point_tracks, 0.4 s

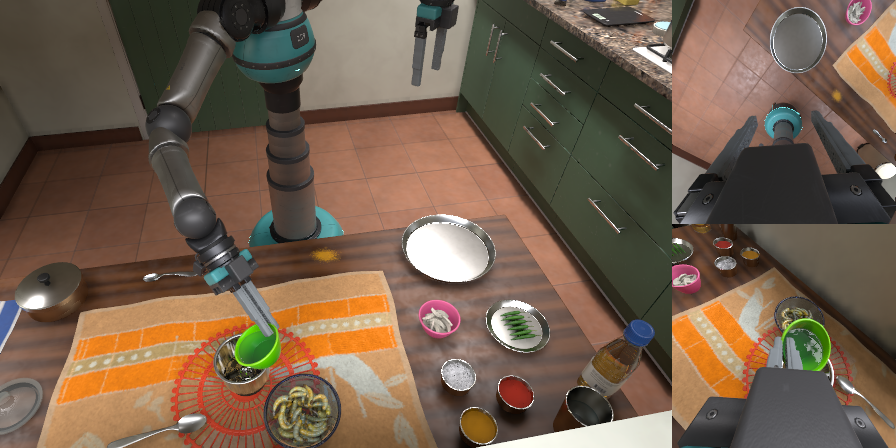R -118 181 788, 54 84 11, -62 48 -62, 4. L 190 -320 937, 1 72 69, -58 57 -59, 80. Camera 815, -1 -72 -69
0: (229.8, 269.6, 0.775)
1: (273.0, 321.6, 0.795)
2: (263.2, 330.1, 0.780)
10: (433.9, 10.2, 0.855)
11: (414.5, 79.4, 0.908)
12: (436.3, 61.9, 0.967)

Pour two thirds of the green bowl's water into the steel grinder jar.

0: (223.9, 272.2, 0.781)
1: (271.5, 321.0, 0.794)
2: (261.5, 330.2, 0.780)
10: (433.9, 10.1, 0.855)
11: (414.5, 79.4, 0.908)
12: (436.3, 61.9, 0.967)
